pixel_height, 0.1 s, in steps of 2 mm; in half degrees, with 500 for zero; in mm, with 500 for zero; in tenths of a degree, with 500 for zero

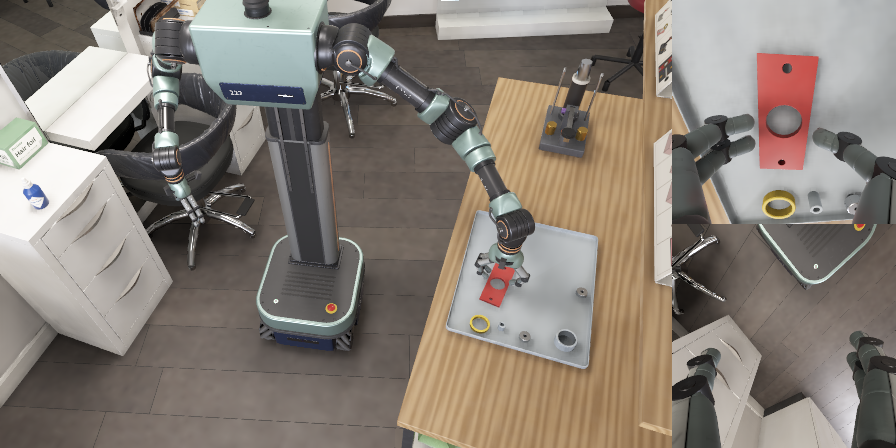R -587 1312 1193, 0 100 0, 64 0 -77, 126, tips 0 -75 146, 12 74 147, -12 74 147. L 379 1255 828, 1 100 0, 87 -1 -49, 53, tips 0 35 133, 12 -35 134, -12 -35 134. Base. Camera 2129, -5 77 64, 100 6 0

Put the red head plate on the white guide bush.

R187208408t500500500i500500500m500500500 L497281428500500500501t500500501i500499500m500499500 B500500500
